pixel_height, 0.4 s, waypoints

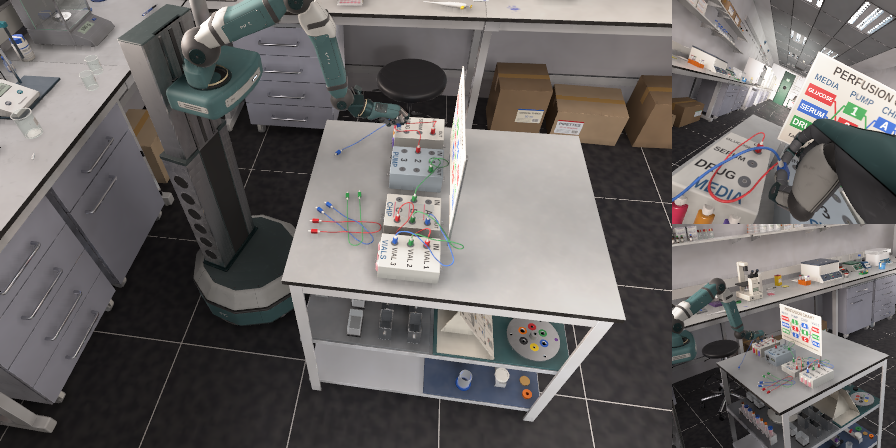R 175 1038 1331, 47 86 20, 86 -39 -33, 1, tips 17 34 107, 19 56 108, 7 45 63. Base. Camera 1173, -4 76 65, 100 5 0

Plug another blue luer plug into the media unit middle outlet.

R413120133547522496499t503517490i502484490m500501499 B500500500
